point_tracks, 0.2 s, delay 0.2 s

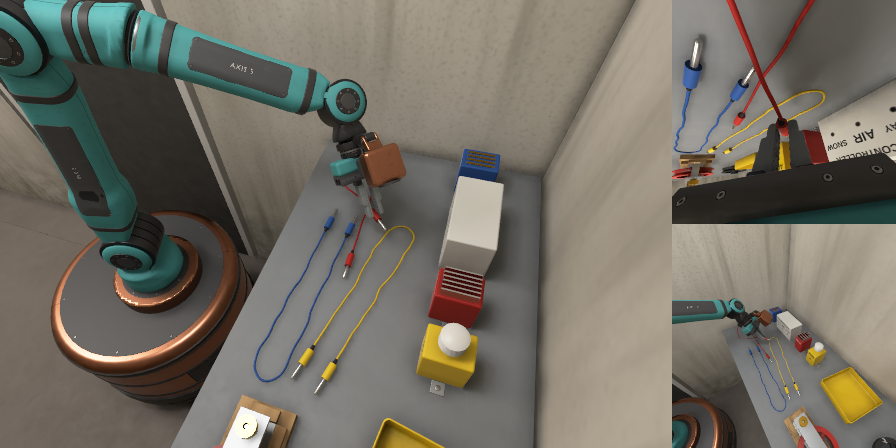R 79 -29 818, 31 92 24, 90 -37 24, 13. Camera 702, -5 -61 -79
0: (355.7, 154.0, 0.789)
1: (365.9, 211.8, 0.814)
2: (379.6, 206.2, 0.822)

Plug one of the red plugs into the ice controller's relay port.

0: (378.5, 149.9, 0.803)
1: (407.3, 195.3, 0.845)
2: (410.9, 189.1, 0.855)
